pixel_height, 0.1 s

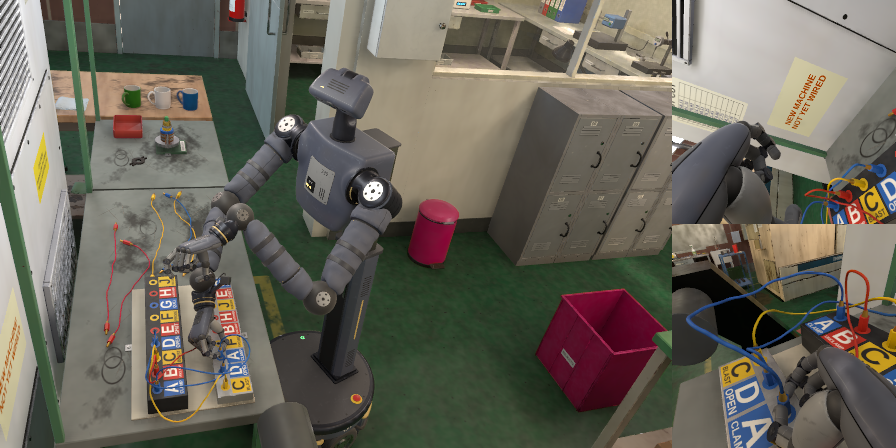R -149 1194 1074, 62 70 -34, -44 -5 -90, 2, tips 20 34 107, 18 57 109, 7 45 62, -10 44 56, -22 42 51. L -259 980 1121, -10 80 -59, 90 33 29, 36, tips 16 -12 111, 15 -82 112, 6 -43 74, -10 -40 66, -22 -39 59. Base. Camera 1237, 8 55 83, 99 -14 0

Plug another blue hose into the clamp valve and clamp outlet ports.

R221354041501500500498t502526482i506477482m500501500r500499499l500501499 L183280256500500500501t499501501i500500500m500500500r500500500l500500500 B500500500
